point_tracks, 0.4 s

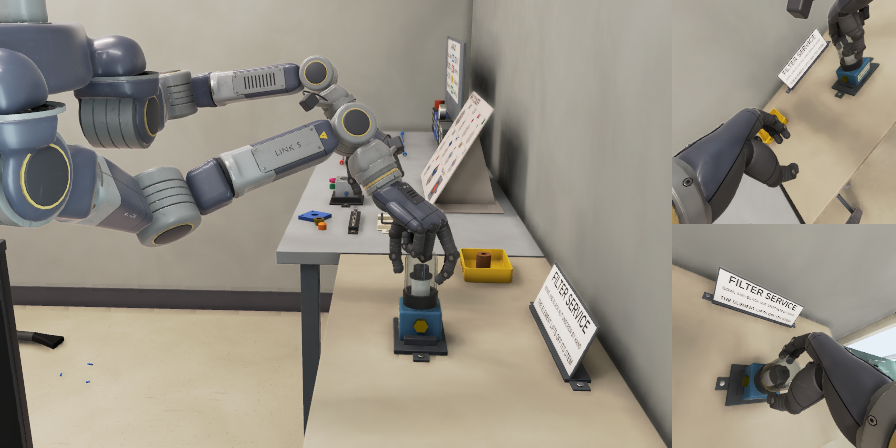R 128 69 1084, 0 96 29, 86 14 -48, 56, tips 16 11 124, 24 82 125, 6 82 125, -9 41 60, -21 40 55. L 66 -65 1335, 0 96 28, -91 -11 39, 40, tips 15 -19 124, 24 -75 125, 6 -74 125, -10 -41 65, -22 -39 59. Base. Camera 491, -1 -96 -28
0: (421.6, 192.0, 1.049)
1: (396.6, 264.0, 1.102)
2: (442.4, 272.6, 1.065)
3: (0.016, 0.011, 0.124)
4: (0.024, 0.082, 0.125)
5: (0.006, 0.082, 0.125)
6: (-0.009, 0.041, 0.060)
7: (-0.021, 0.040, 0.055)
10: (370.9, 124.6, 1.301)
11: (355.4, 186.9, 1.347)
12: (385.3, 189.8, 1.323)
13: (0.015, -0.019, 0.124)
14: (0.024, -0.075, 0.125)
15: (0.006, -0.074, 0.125)
16: (-0.010, -0.041, 0.065)
17: (-0.022, -0.039, 0.059)
base: (0.000, 0.000, 0.000)

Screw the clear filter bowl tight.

0: (422.3, 191.6, 1.048)
1: (396.3, 270.5, 1.072)
2: (442.9, 265.5, 1.092)
3: (0.015, 0.011, 0.124)
4: (0.023, 0.082, 0.125)
6: (-0.010, 0.040, 0.066)
7: (-0.021, 0.039, 0.059)
10: (371.1, 124.7, 1.301)
11: (355.6, 187.0, 1.347)
12: (385.5, 189.9, 1.323)
14: (0.024, -0.074, 0.125)
15: (0.006, -0.075, 0.125)
17: (-0.021, -0.039, 0.059)
